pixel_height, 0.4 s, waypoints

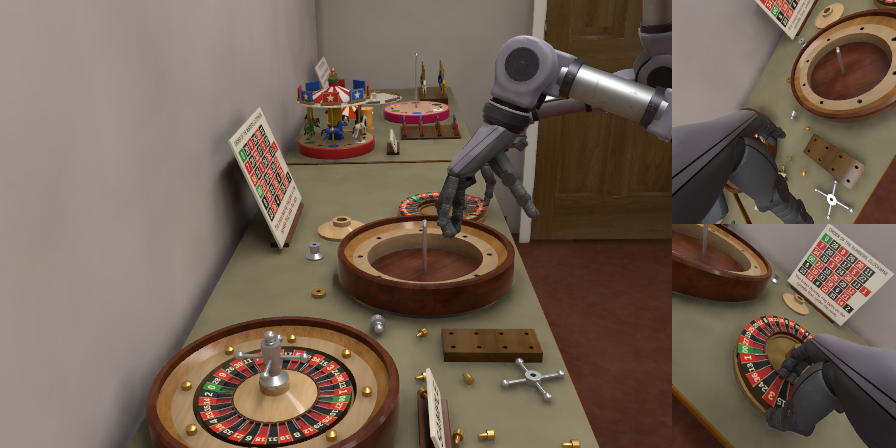R 310 564 1482, 4 100 -4, -99 3 -10, 41, tips 15 18 124, 23 74 125, 5 74 125, -12 43 56, -28 40 51. L 209 361 878, 23 93 -30, 87 -33 -36, 96, tips 15 12 123, 26 -105 124, 5 -106 125, -16 -106 122, -40 -102 103. Base. Camera 592, -2 38 93, 100 5 0

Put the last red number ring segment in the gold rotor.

R473201027500500500504t501498500i500503500m500502500r500500500l500500500 L490218230t500500500i500500500m500500500 B500500500
